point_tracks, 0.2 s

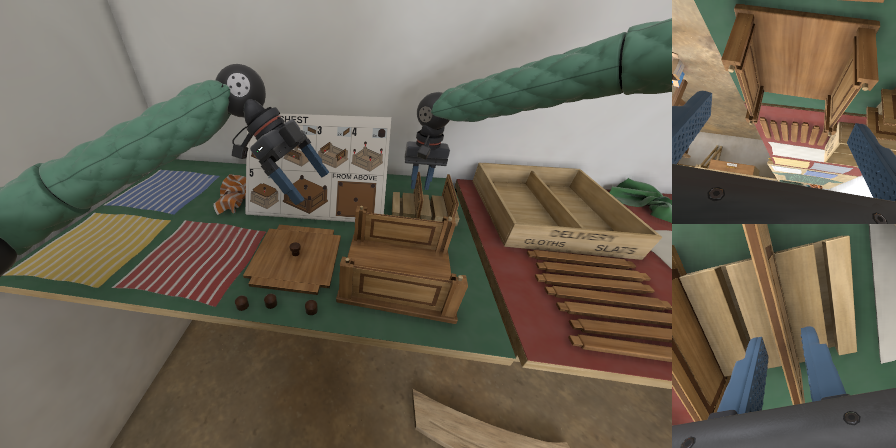R 249 -117 833, 0 80 60, -99 -10 14, 28. L -52 -83 572, 58 76 28, 37 -56 74, 110. Camera 502, 0 -80 -60
0: (427.1, 144.2, 0.761)
1: (427.6, 184.2, 0.829)
2: (410.8, 182.8, 0.836)
10: (271.1, 131.7, 0.538)
11: (322.2, 168.9, 0.620)
12: (294.1, 197.8, 0.523)

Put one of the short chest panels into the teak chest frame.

0: (425.8, 151.2, 0.772)
1: (426.3, 190.0, 0.841)
2: (409.8, 188.6, 0.848)
